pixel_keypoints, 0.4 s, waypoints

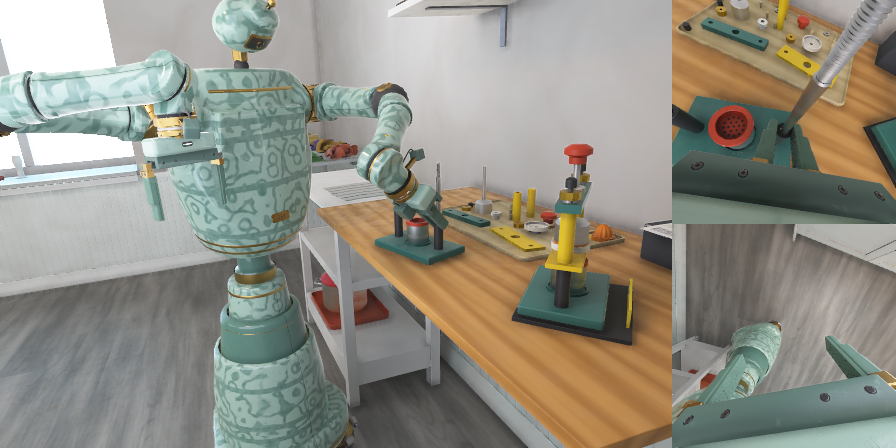R -254 -33 752, 8 96 28, -68 26 -69, 110. L 224 -5 945, 67 53 52, 50 20 -84, 19. Base. Camera 1241, -7 -96 -28

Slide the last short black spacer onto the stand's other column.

L568449499608499494592492504 B500500500
